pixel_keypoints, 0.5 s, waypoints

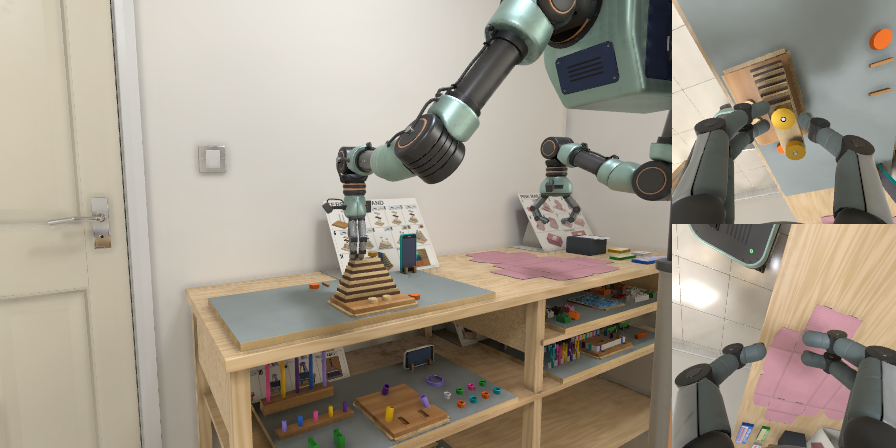R 686 -1 1234, 2 99 10, -76 -5 64, 35, tips 0 -26 130, 12 26 131, -12 25 131. L 50 72 1018, 2 99 10, -12 -10 99, 31, tips 0 25 145, 12 -23 147, -12 -23 146. Base. Camera 326, -2 -99 -10

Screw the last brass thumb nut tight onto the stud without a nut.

R717441500728499498704498502t500500500i500499500m500500500 L517471499516539493520542505t500498500i500510500m500510500 B500500500
